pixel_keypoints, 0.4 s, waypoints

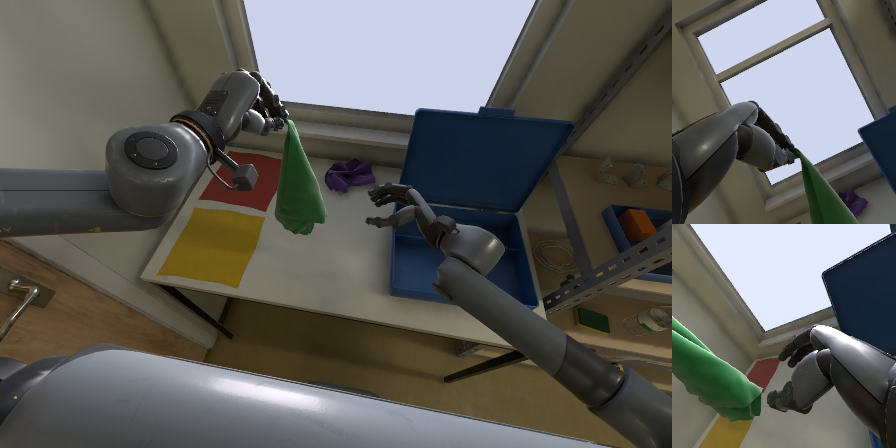R 84 -36 628, -91 6 41, 18 -84 52, 50, tips 17 13 123, 27 79 125, 6 80 124, -16 80 121. L -94 -172 457, 36 -9 93, -12 98 14, 0, tips 17 -38 125, 24 -52 125, 6 -52 125, -13 -48 121. Base. Head 10 56. Camera 1579, 0 -56 -83

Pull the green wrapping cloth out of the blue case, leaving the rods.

R594466501535495498539454503t501499500i500500500m500499500r500501501 L385299504t504470487i498519492m500509495r500500500 B500500500 E498501
